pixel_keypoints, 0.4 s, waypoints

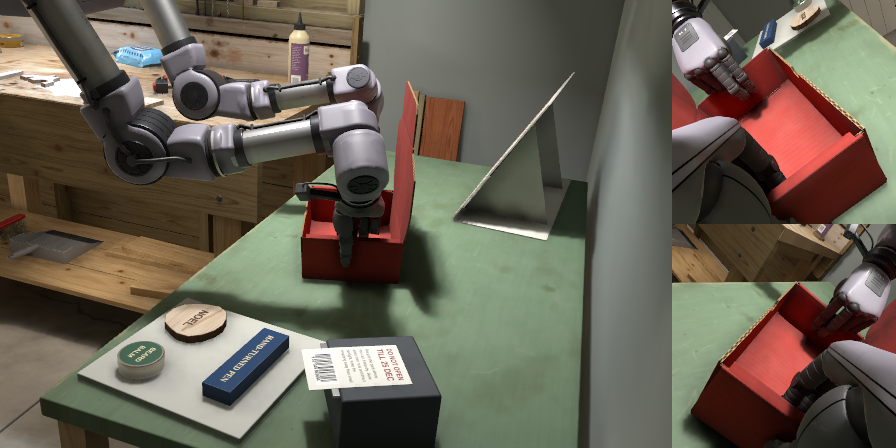R 17 52 1082, -3 91 41, 3 -41 91, 5, tips 16 34 122, 21 54 122, 5 55 121, -12 43 53, -28 40 51. L 31 -31 1294, -4 90 42, 3 -42 91, 3, tips 14 -30 124, 21 -48 123, 5 -48 123, -12 -43 55, -28 -40 52. Base. Camera 515, 5 -92 -39

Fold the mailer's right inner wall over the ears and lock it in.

R509458509504561512504553508t501515495i500501500m500501500r500500502l500500500 L515399506512483503512487507t506460481i499513493m500515491r500500502l500501501 B500500500
